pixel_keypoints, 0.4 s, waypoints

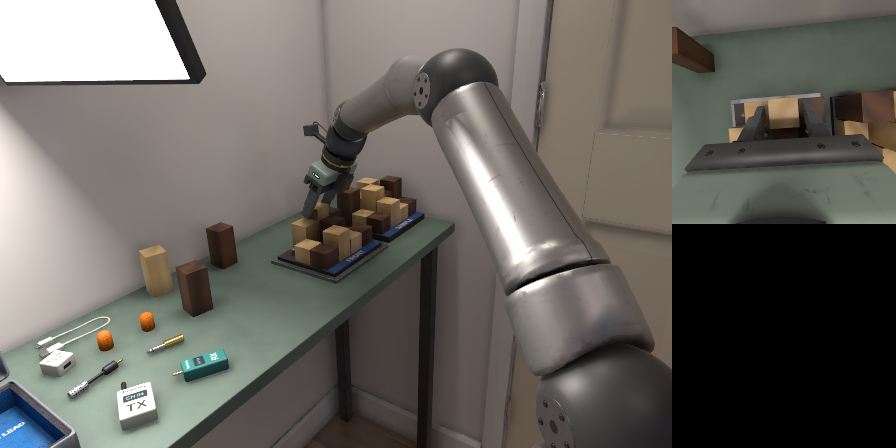R -42 -36 1078, -34 73 59, 59 -33 74, 53. Base. Camera 462, -5 -93 -37

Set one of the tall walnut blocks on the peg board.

R499404497469479494491463499 B500500500
